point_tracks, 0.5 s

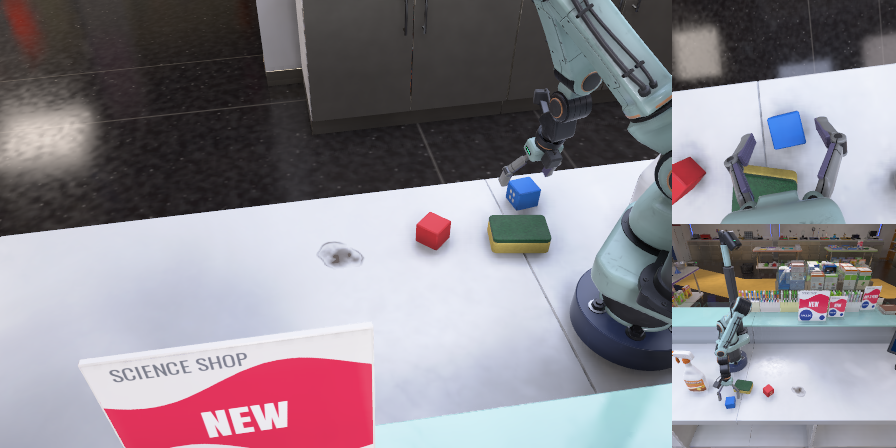R 339 -86 1074, -5 46 88, 96 -21 17, 74. Camera 721, -5 -75 -66
0: (549.5, 135.3, 0.967)
1: (500.7, 180.4, 1.066)
2: (548.5, 169.8, 1.082)

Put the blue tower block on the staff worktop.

0: (548.4, 157.4, 0.987)
1: (508.5, 193.1, 1.092)
2: (535.3, 187.0, 1.101)
